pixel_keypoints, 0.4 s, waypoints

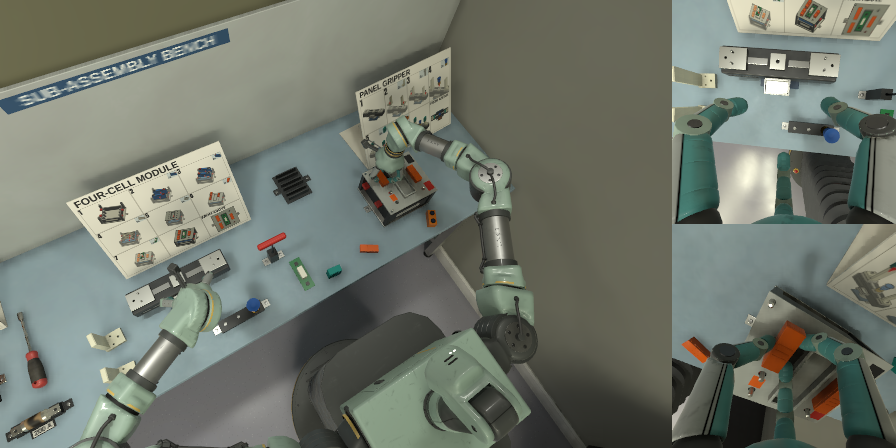R 154 -160 1287, -12 40 91, 85 -44 30, 32, tips 0 -20 148, 21 15 147, -21 15 147. L -353 186 956, -37 9 93, 44 -86 26, 92, tips 0 54 147, 46 -27 147, -46 -27 147. Base. Camera 1218, 10 -40 -91

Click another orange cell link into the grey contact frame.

R555395491538431491553420493t500496501i503501501m497501501 L359618500371578501345643499t500500500i501499500m499499500 B500500500
